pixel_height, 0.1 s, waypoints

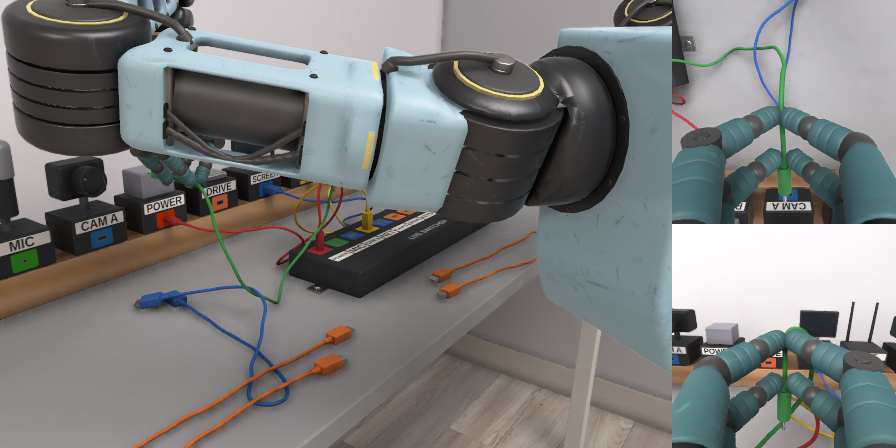R 1 190 903, -80 -9 59, 60 -4 80, 0, tips 19 -5 130, 19 8 130, -19 9 129, -19 -8 129. L -181 187 731, 5 100 -4, -62 0 -78, 0, tips 18 4 129, 19 -10 131, -19 -8 129, -19 9 129. Base. Camera 369, 0 32 95, 100 0 0

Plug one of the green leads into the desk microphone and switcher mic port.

R337159165t500505498i500492497m500483491r500516492 L132192165501500500500t500497499i500508497m500516492r500485493 B501500500
